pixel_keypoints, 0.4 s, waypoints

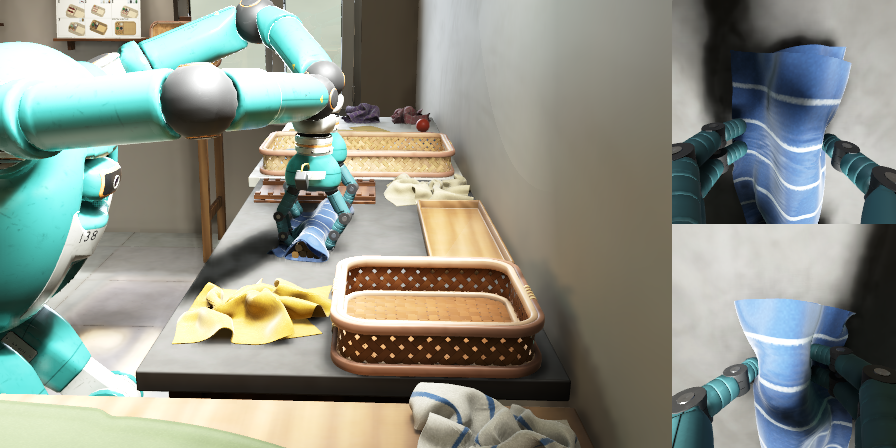R -39 27 1265, -2 96 27, -99 -7 16, 42, tips 0 -29 145, 12 30 146, -12 30 146. L -29 -26 1410, -3 96 27, 98 8 -16, 69, tips 0 43 146, 12 -43 147, -12 -43 146. Base. Camera 391, 0 -96 -27

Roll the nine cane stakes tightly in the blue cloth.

R477419500490527501461524500t500517495i500487497m500487497 L489377497509475498466471497t500497500i500505500m500505500 B499501500
